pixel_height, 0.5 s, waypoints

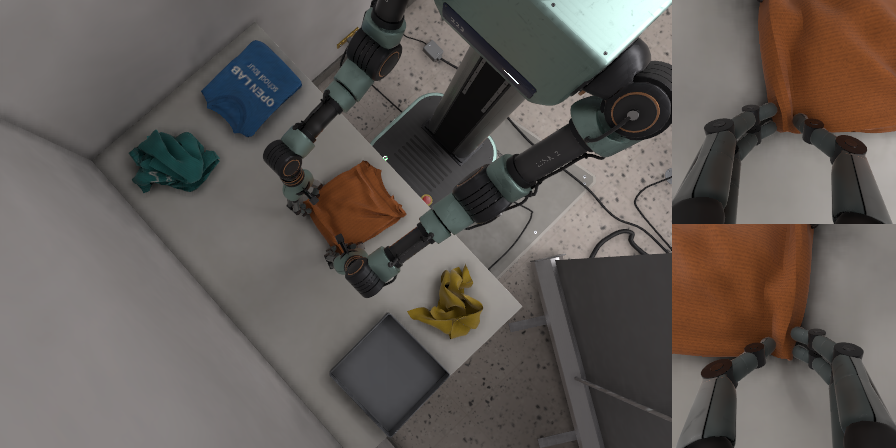R -69 1299 193, 22 93 -31, -71 -6 -70, 17, tips 0 -18 145, 12 16 147, -12 17 147. L 19 1300 65, -22 92 31, 89 6 44, 17, tips 0 18 146, 12 -16 147, -12 -15 147. Base. Camera 1322, 0 99 10, 100 0 0

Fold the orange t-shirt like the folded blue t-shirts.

R310201020500501500483t500507500i500489499m500491500 L342248019500500500483t500494500i500510500m500510499 B500500500
